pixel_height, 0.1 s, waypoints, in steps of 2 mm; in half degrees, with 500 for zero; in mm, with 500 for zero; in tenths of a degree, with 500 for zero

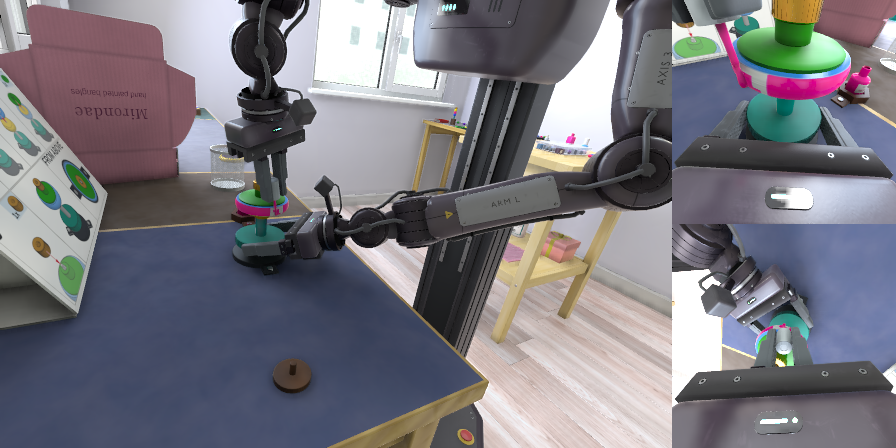R -79 183 526, 12 98 18, -63 22 -75, 18. L -104 295 572, -93 31 20, 21 0 98, 90. Base. Camera 1173, 5 40 92, 99 -12 0

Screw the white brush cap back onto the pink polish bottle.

R268189495499501497494 L260237439501500499494 B500500500
